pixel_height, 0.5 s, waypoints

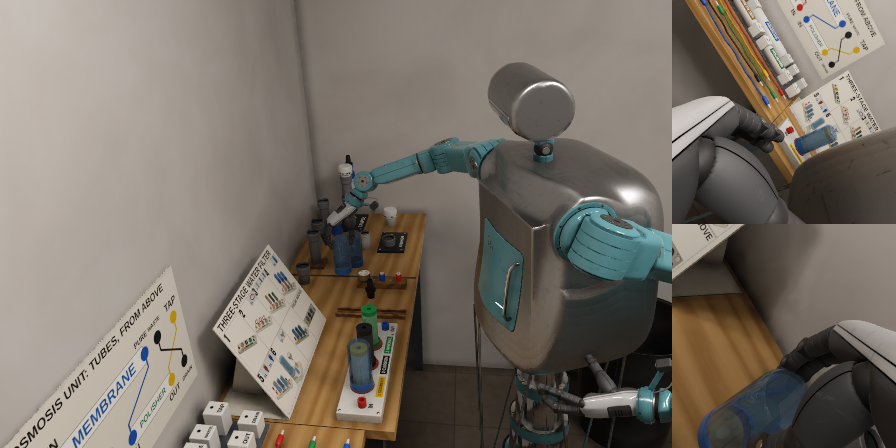R -63 862 1694, 0 100 1, -98 0 -21, 51, tips 15 14 124, 24 80 125, 6 80 125. L 390 799 912, -39 -3 92, 87 -34 36, 96, tips 15 12 123, 21 -106 124, 4 -106 125. Base. Camera 1017, -4 42 91, 100 9 0

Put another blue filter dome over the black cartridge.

R341236219499429500485t502526495i498485498m500487497 L565373218t500500500
